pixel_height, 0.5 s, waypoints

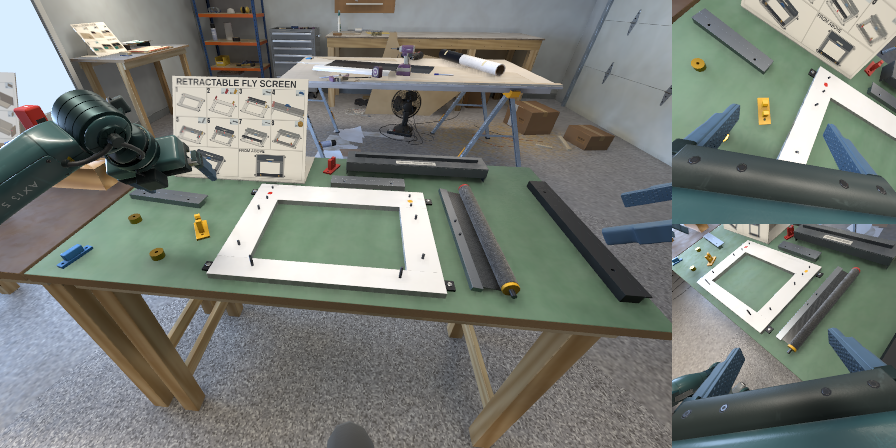R 381 223 307, -52 65 56, 73 0 68, 110. L -303 279 501, 0 75 66, 98 -14 17, 110. Base. Head 2 38. Camera 448, 0 61 79, 100 0 0

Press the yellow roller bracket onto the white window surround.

R625214225 L184187136513471521500
